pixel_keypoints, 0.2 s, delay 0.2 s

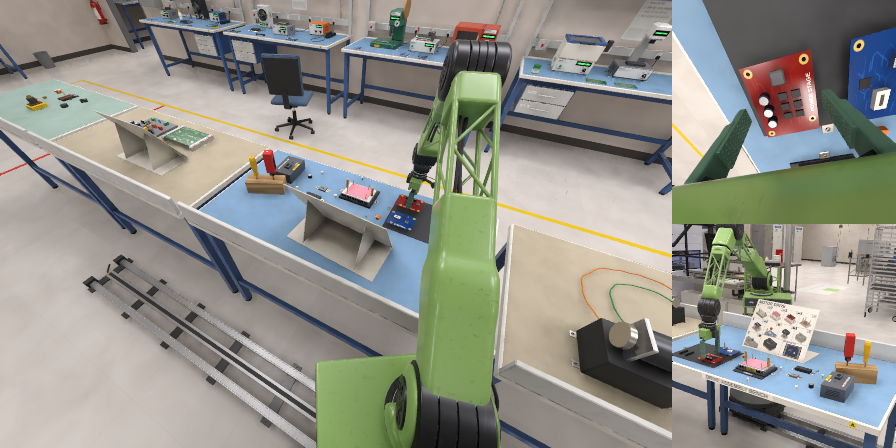R 364 -120 1208, 0 68 74, -46 65 -60, 96. Base. Camera 852, 0 -68 -74

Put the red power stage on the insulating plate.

R578437514577456513570477513 B500500500
